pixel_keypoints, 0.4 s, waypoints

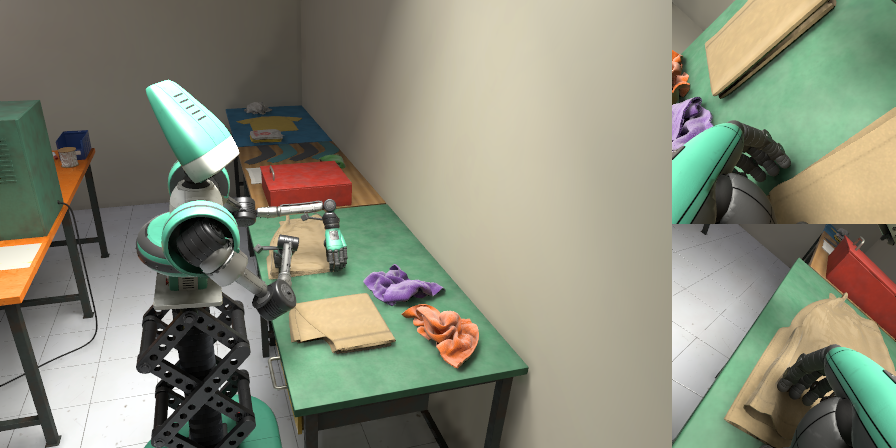R -212 175 1981, -5 85 53, -24 -53 82, 54, tips 15 13 124, 21 81 125, 4 82 125, -13 82 122, -28 84 109. L -20 154 2027, -3 87 49, -24 -48 84, 54, tips 15 -12 124, 21 -81 125, 4 -81 125, -12 -82 122, -28 -84 109. Base. Camera 1841, 1 -90 -43

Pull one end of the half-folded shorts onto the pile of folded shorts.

R443533503445581500442561505t500500500i500500500m500500500r500500500l500500500 L495521502491552505496570500t500500500i500500500m500500500r500500500l500500500 B500500500
